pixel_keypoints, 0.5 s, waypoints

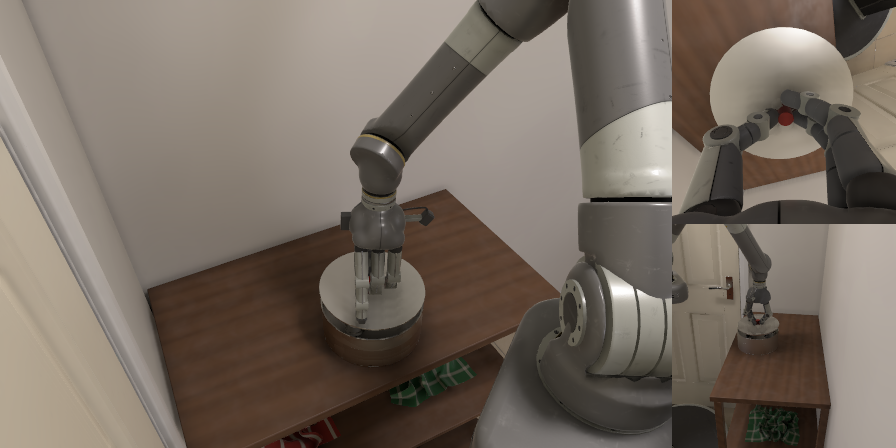R 71 103 999, -1 80 59, 5 59 -80, 16, tips 0 -19 175, 30 4 174, 0 21 179, -30 95 176. Base. Camera 870, -4 -76 -64

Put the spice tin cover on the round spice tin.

R539516518534583509537594521t500512495i500500500m500480492r500500500 B500500500
